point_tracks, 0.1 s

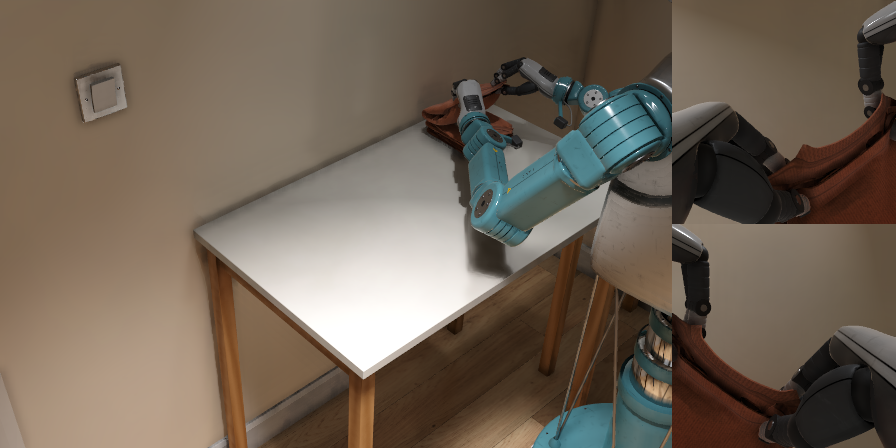R 372 -321 2025, -75 16 64, -42 -86 -28, 2, tips 13 34 126, 17 51 126, 1 51 127. L 282 -281 1973, -12 -11 99, 13 98 12, 1, tips 15 -35 125, 19 -53 126, 3 -49 127. Base. Camera 1097, 0 -80 -60
0: (543.5, 69.6, 1.949)
1: (498.1, 87.9, 2.029)
2: (494.6, 79.2, 2.022)
3: (0.013, 0.034, 0.126)
4: (0.017, 0.051, 0.126)
5: (0.001, 0.051, 0.127)
10: (475.2, 95.7, 1.855)
11: (461.1, 102.3, 1.975)
12: (460.1, 92.8, 1.972)
13: (0.015, -0.035, 0.125)
14: (0.019, -0.053, 0.126)
15: (0.003, -0.049, 0.127)
base: (0.000, 0.000, 0.000)

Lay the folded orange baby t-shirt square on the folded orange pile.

0: (546.0, 74.5, 1.949)
1: (500.3, 92.3, 2.029)
2: (497.1, 84.4, 2.023)
3: (0.017, 0.060, 0.117)
4: (0.019, 0.037, 0.119)
5: (0.005, 0.040, 0.122)
10: (476.9, 101.4, 1.856)
11: (463.2, 107.4, 1.975)
12: (462.2, 98.5, 1.973)
13: (0.017, -0.059, 0.117)
14: (0.019, -0.039, 0.120)
15: (0.005, -0.040, 0.122)
